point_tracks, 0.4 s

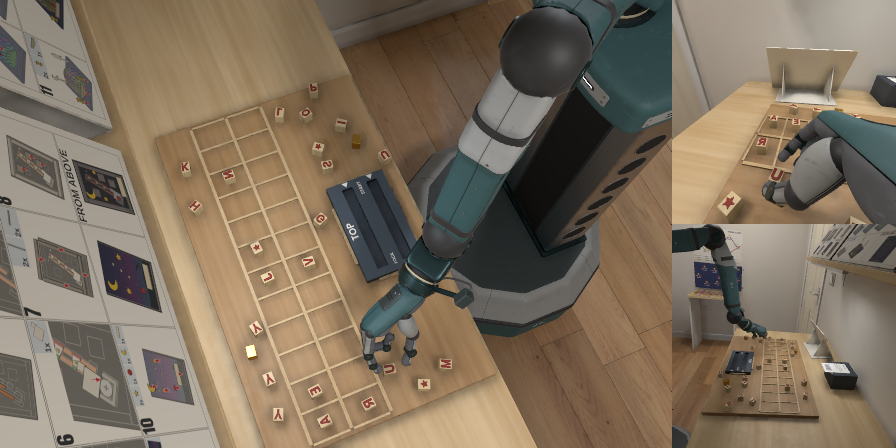R 90 224 1155, 14 86 48, -97 21 -11, 19, tips 15 23 124, 15 71 126, 6 44 74. Base. Camera 1206, 2 -39 -92
0: (382.8, 301.3, 1.097)
1: (402.1, 358.8, 1.157)
2: (378.9, 364.5, 1.153)
3: (0.015, 0.023, 0.124)
4: (0.015, 0.071, 0.126)
5: (0.006, 0.044, 0.074)
base: (0.000, 0.000, 0.000)

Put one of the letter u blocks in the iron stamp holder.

0: (380.2, 305.1, 1.111)
1: (397.9, 362.0, 1.171)
2: (377.8, 366.9, 1.168)
3: (0.015, 0.027, 0.125)
4: (0.015, 0.065, 0.126)
